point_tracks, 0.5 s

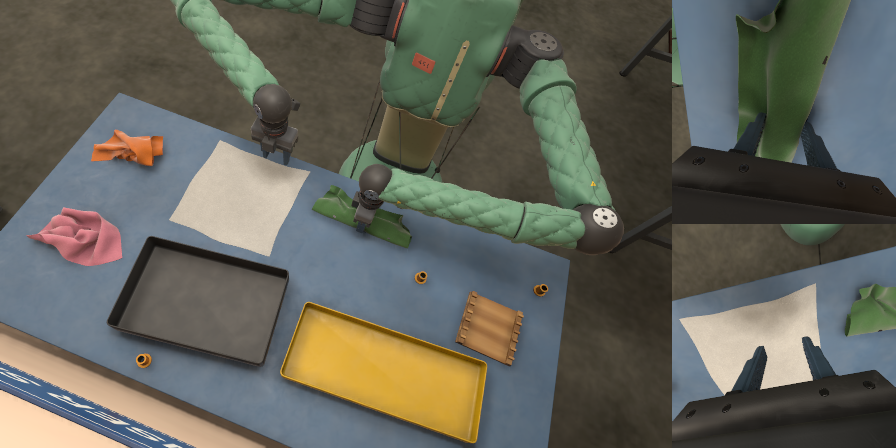R -165 -186 1161, -9 44 89, 94 34 -8, 50. L 81 -10 1217, -9 45 89, -37 81 -45, 50. Base. Camera 1089, 9 -44 -89
0: (273.4, 127.4, 1.054)
1: (263.5, 151.4, 1.164)
2: (287.0, 159.7, 1.158)
10: (369.8, 199.0, 1.110)
11: (358.7, 229.5, 1.201)
12: (366.9, 210.1, 1.232)
base: (0.000, 0.000, 0.000)

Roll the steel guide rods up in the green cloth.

10: (370.1, 199.3, 1.110)
11: (359.2, 228.0, 1.204)
12: (366.3, 211.3, 1.230)
